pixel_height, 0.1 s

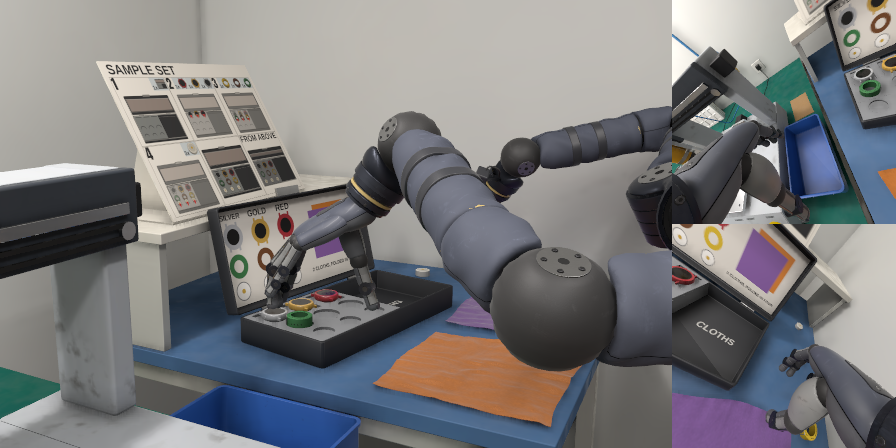R 254 336 1357, 0 100 0, -72 0 70, 59, tips 15 10 124, 24 84 126, 6 83 125, -10 40 66, -21 39 59. L -14 267 842, 0 100 0, 97 0 -23, 96, tips 15 12 123, 21 -106 124, 4 -106 125, -13 -107 122, -28 -104 102. Base. Camera 432, 0 20 98, 100 0 0

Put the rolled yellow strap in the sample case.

R476252088500511500501t500500500i500500500m500500500r500500500l500500500 L324297165 B500500500
